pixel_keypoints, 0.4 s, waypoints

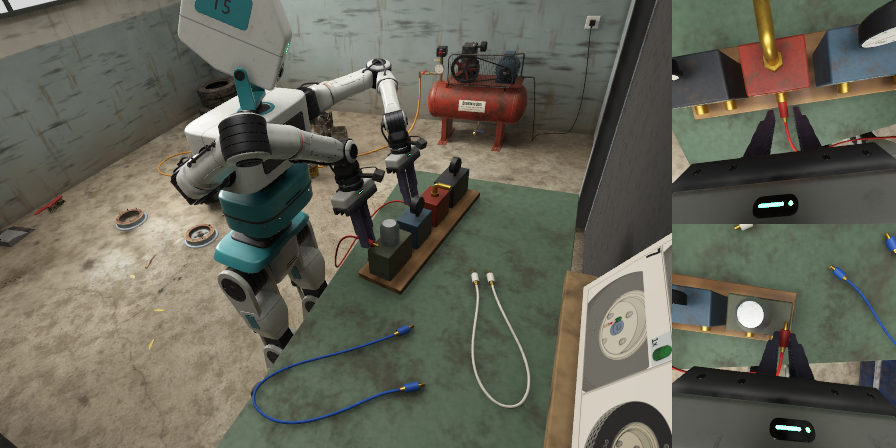R 85 44 1128, 28 84 48, -60 54 -59, 16. L 244 -86 1370, 27 84 47, -61 53 -59, 34. Base. Camera 853, -11 -79 -60

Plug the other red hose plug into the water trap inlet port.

R507455589519505580516511590 L566384440568445442578432443 B500500500
